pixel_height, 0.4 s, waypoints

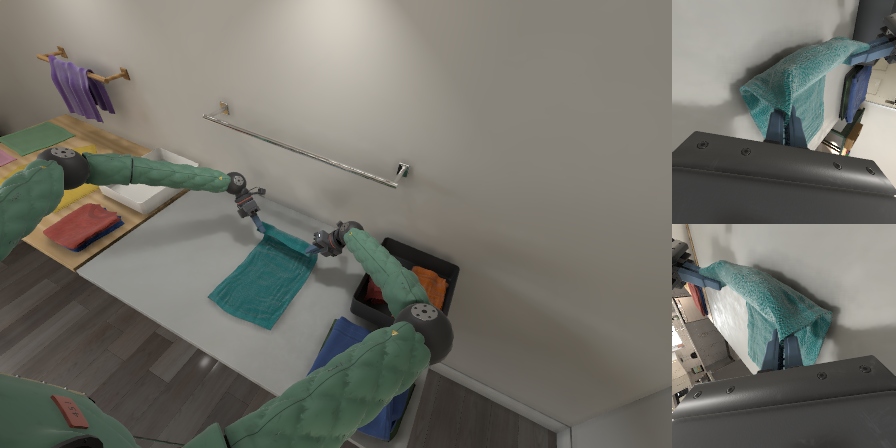R -19 923 775, -68 71 17, 73 68 7, 4. L -215 924 875, 53 71 -46, 37 -68 -63, 4. Base. Camera 1011, 6 70 71, 100 -9 0

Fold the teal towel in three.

R302261071500500499502 L254239070501500500502 B500501500
